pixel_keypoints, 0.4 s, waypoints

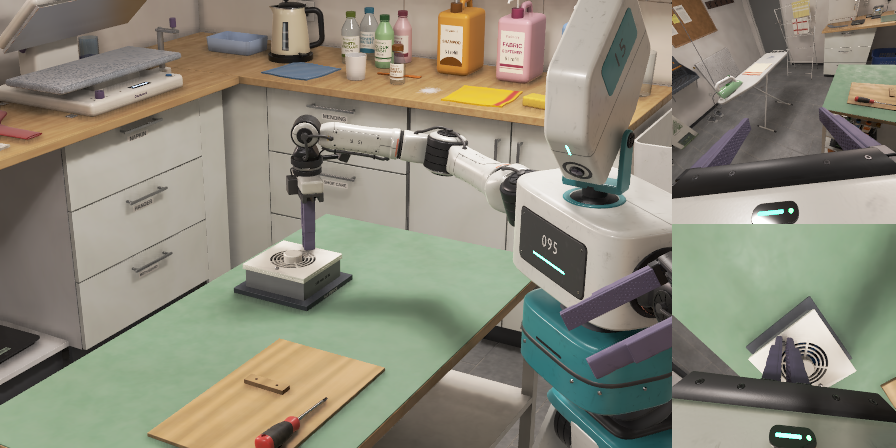R -61 42 2403, 1 93 36, 21 35 -91, 8. L 283 131 1220, -88 46 13, -1 -28 96, 128. Base. Camera 993, -1 -93 -36

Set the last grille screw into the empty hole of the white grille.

R471452500470522503473532497 L844599500 B500500500
